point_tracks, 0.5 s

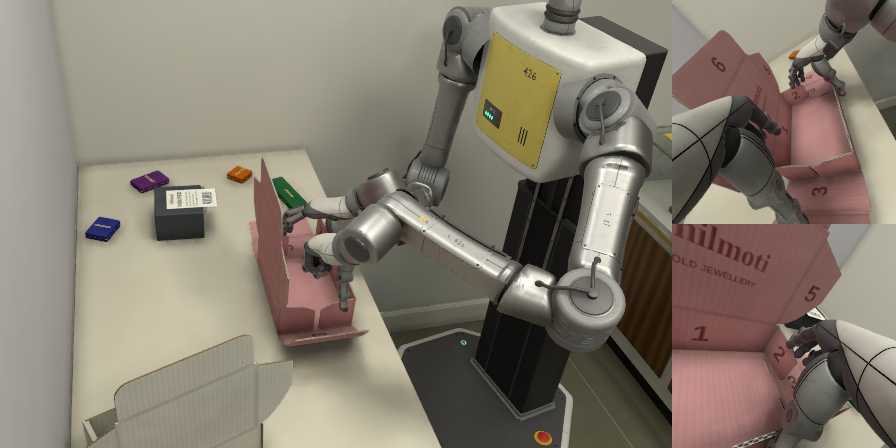R -59 50 1601, -30 80 52, -88 -44 17, 104, tips 8 -18 128, 26 124 129, 6 120 132, -12 114 131. L -15 112 1359, -10 77 63, 58 56 -59, 73, tips 9 10 133, 16 -111 135, 7 -47 80, -11 -43 71. Base. Camera 1037, 7 -81 -58
0: (324.1, 201.7, 1.539)
1: (332.8, 258.0, 1.591)
2: (284.1, 233.3, 1.612)
3: (0.008, -0.018, 0.128)
4: (0.026, 0.124, 0.129)
5: (0.006, 0.120, 0.132)
6: (-0.012, 0.114, 0.131)
10: (333.5, 233.9, 1.284)
11: (341.5, 297.6, 1.331)
12: (313.4, 267.7, 1.387)
13: (0.009, 0.010, 0.133)
14: (0.016, -0.111, 0.135)
15: (0.007, -0.047, 0.080)
16: (-0.011, -0.043, 0.071)
base: (0.000, 0.000, 0.000)

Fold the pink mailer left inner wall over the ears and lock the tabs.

0: (323.1, 202.8, 1.541)
1: (333.0, 259.1, 1.592)
2: (284.1, 235.2, 1.614)
3: (0.008, -0.017, 0.128)
4: (0.025, 0.118, 0.132)
5: (0.006, 0.118, 0.132)
10: (353.1, 272.7, 1.226)
11: (359.3, 324.2, 1.302)
12: (330.1, 302.1, 1.328)
13: (0.011, -0.003, 0.134)
14: (0.016, -0.088, 0.135)
